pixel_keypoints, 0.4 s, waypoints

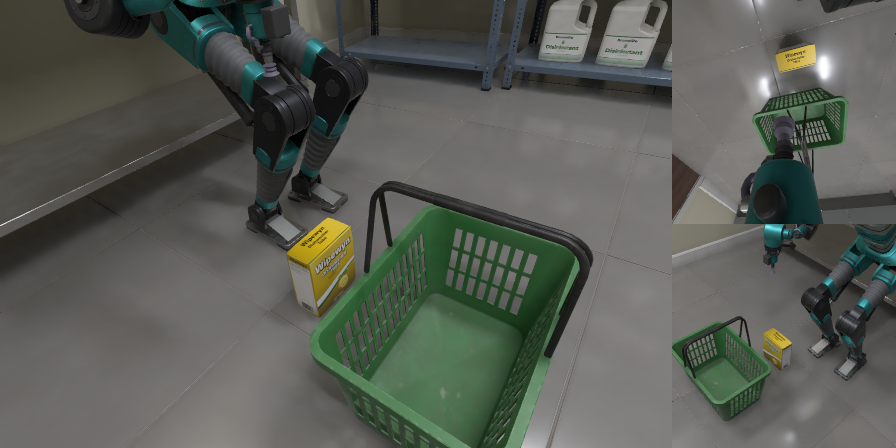R -97 -225 559, 9 78 62, 60 -54 59, 40. Camera 705, -9 -78 -62

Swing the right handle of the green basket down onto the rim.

R418147509
